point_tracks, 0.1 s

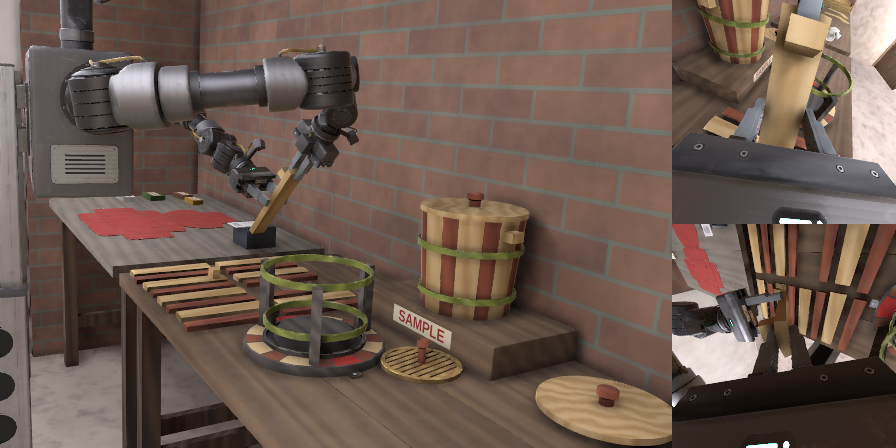R -94 -123 1541, -50 64 58, 52 76 -39, 16. L -152 -60 1606, 64 56 -54, -69 10 -72, 49. Base. Camera 1311, 6 -98 -20
0: (319.9, 134.7, 1.471)
1: (291.5, 165.7, 1.548)
2: (298.9, 176.6, 1.534)
10: (246.0, 173.7, 1.670)
11: (262.6, 199.7, 1.581)
12: (283.7, 197.7, 1.630)
base: (0.000, 0.000, 0.000)

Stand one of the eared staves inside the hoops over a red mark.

0: (319.7, 134.6, 1.471)
1: (293.0, 168.0, 1.545)
2: (297.2, 174.2, 1.537)
10: (245.8, 173.7, 1.671)
11: (260.5, 200.0, 1.578)
12: (285.5, 197.5, 1.636)
